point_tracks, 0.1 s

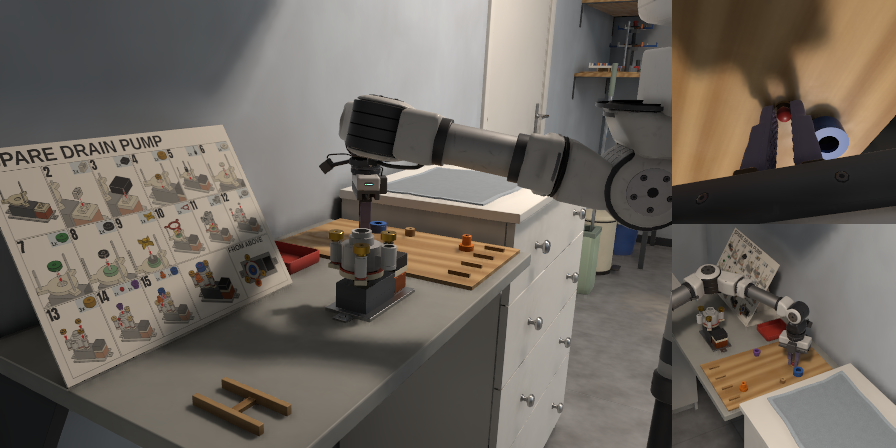R 62 8 1288, -1 97 26, -7 -26 96, 14. Base. Camera 363, 1 -97 -26
0: (364.7, 171.9, 1.257)
1: (364.4, 228.6, 1.272)
2: (362.5, 224.5, 1.304)
base: (0.000, 0.000, 0.000)

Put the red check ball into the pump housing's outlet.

0: (364.7, 171.8, 1.257)
1: (364.2, 228.1, 1.275)
2: (362.7, 224.9, 1.301)
